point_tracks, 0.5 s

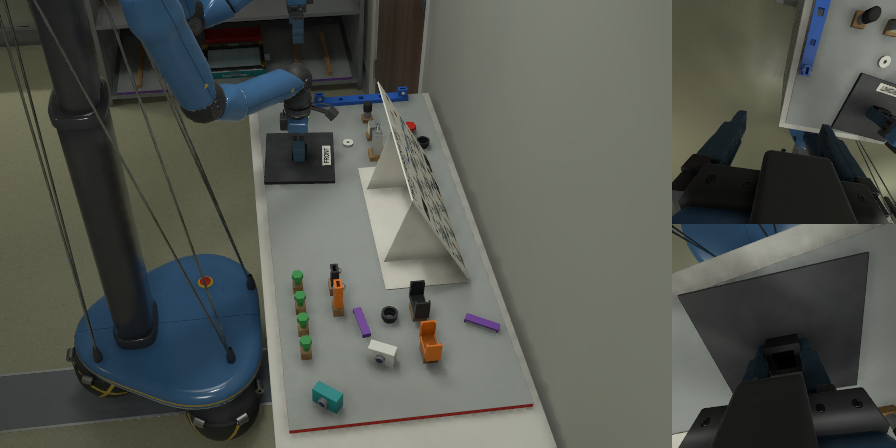R -95 -189 2078, 0 72 69, -2 -69 72, 40. L -107 -525 2148, -1 72 70, 13 69 -71, 94. Base. Camera 1348, 0 -72 -70
0: (297.0, 112.6, 1.994)
1: (298.2, 157.6, 2.056)
2: (298.6, 143.0, 2.099)
10: (294.0, -13.4, 2.064)
11: (297.4, 39.0, 2.107)
12: (293.2, 17.1, 2.188)
base: (0.000, 0.000, 0.000)

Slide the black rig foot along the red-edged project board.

0: (290.9, 111.4, 1.986)
1: (288.5, 154.6, 2.053)
2: (296.2, 143.9, 2.085)
10: (293.3, -13.5, 2.064)
11: (296.8, 38.9, 2.107)
12: (292.6, 17.1, 2.188)
